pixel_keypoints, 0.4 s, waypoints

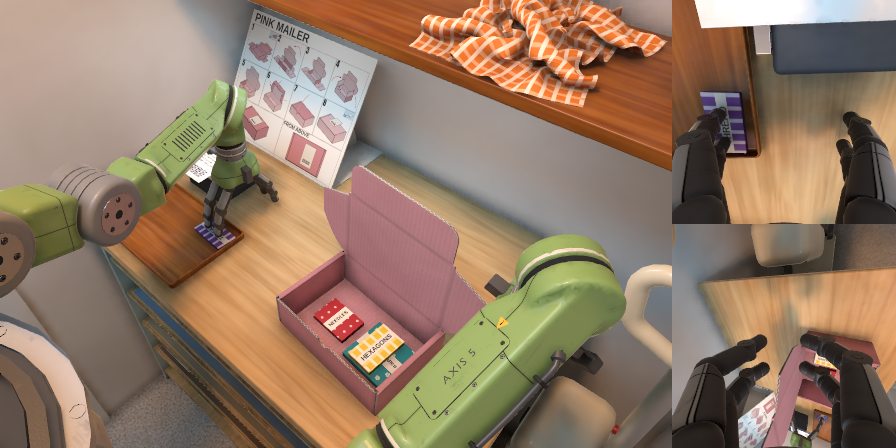R 227 136 690, 9 32 94, -68 71 -17, 36, tips 18 -26 147, 18 26 146, -18 26 147, -18 -26 147. L -198 -31 1086, 0 70 71, 71 -50 50, 126, tips 18 74 147, 18 -74 147, -18 -74 147, -18 74 147. Base. Camera 1580, 0 -70 -71

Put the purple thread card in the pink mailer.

R689627502680624502652673501t500500500i500500500m500500500r500500500 L394416499428457499374509499t500499500i500500500m500500500r500500500 B500500500
